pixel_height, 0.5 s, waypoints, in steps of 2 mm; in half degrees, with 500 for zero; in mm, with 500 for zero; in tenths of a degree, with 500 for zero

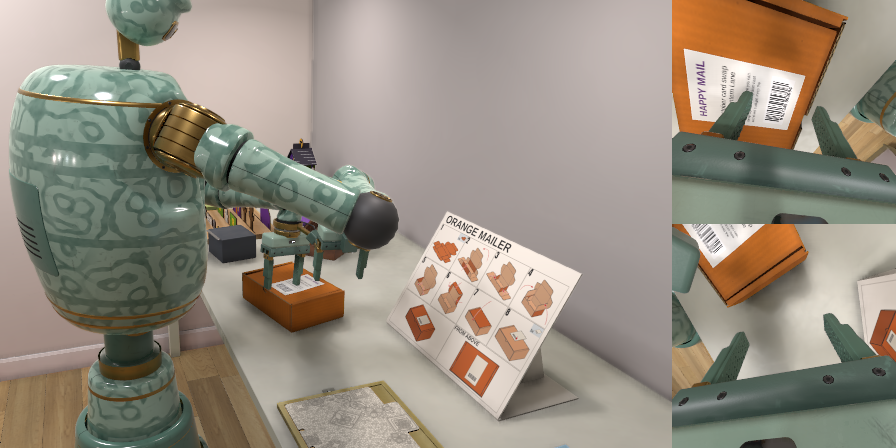R 19 505 1256, -11 98 15, 95 5 32, 90. L -114 571 1359, -8 99 -8, -78 -11 -61, 72. Base. Camera 1456, 1 30 96, 100 -3 0

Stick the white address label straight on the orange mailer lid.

R338272476 L293275446507499491499 B500500500
